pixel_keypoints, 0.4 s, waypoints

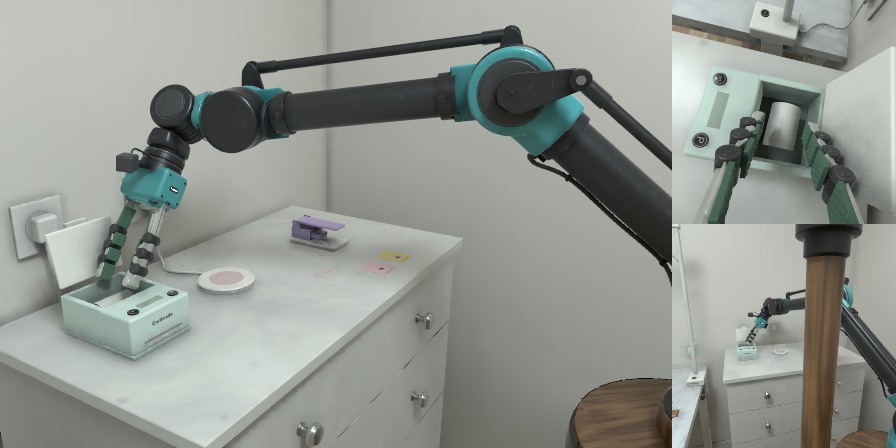R -318 69 895, -30 93 -19, -85 -18 49, 44. Camera 439, 1 -95 -32

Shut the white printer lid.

R309415455303548461255516482
